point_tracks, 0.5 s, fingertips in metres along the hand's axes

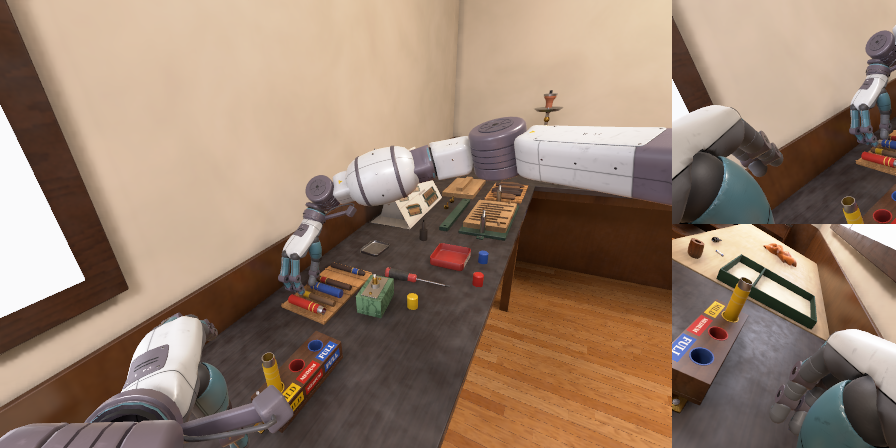R -83 159 855, 6 96 28, -67 25 -70, 29, tips 21 33 153, 34 83 155, 9 83 154. L -149 200 402, 10 62 78, 52 64 -57, 119, tips 22 14 152, 30 -130 154, 6 -130 154. Base. Camera 592, -10 -91 -40
0: (300.1, 240.2, 0.821)
1: (310.6, 278.9, 0.872)
2: (297.1, 285.8, 0.838)
3 thumb: (0.021, 0.033, 0.153)
4 index: (0.034, 0.083, 0.155)
5 middle: (0.009, 0.083, 0.154)
10: (169.6, 352.0, 0.308)
11: (235.7, 437.6, 0.362)
12: (201.9, 335.2, 0.442)
13 thumb: (0.022, 0.014, 0.152)
14 index: (0.030, -0.130, 0.154)
15 middle: (0.006, -0.130, 0.154)
base: (0.000, 0.000, 0.000)

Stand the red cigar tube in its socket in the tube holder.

0: (303.3, 252.6, 0.841)
1: (312.7, 284.9, 0.910)
2: (301.6, 294.2, 0.874)
3 thumb: (0.022, 0.033, 0.153)
10: (169.5, 352.2, 0.309)
11: (235.7, 437.6, 0.362)
12: (201.8, 335.3, 0.442)
